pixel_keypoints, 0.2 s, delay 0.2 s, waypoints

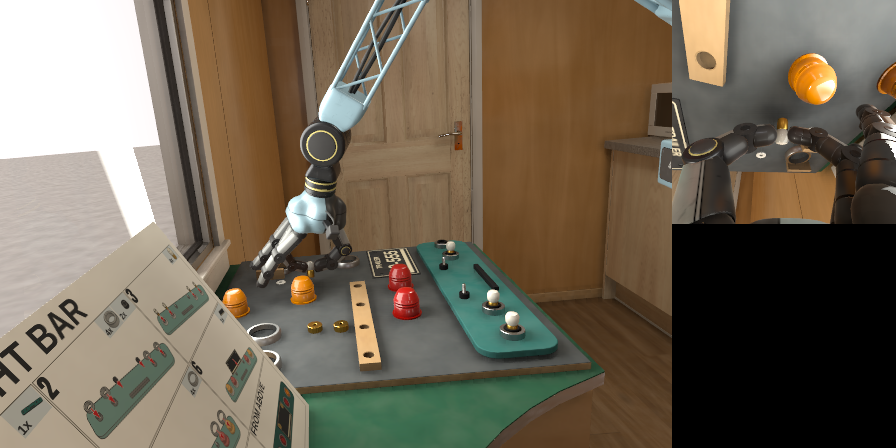R -54 93 962, -14 88 45, -95 2 -32, 12, tips 0 -21 158, 30 101 173, 0 14 160, -30 105 172. Base. Camera 381, -9 -96 -26

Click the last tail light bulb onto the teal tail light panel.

R478509473477571499467571505t500502499i500499501m500495498r500505496 B500500500
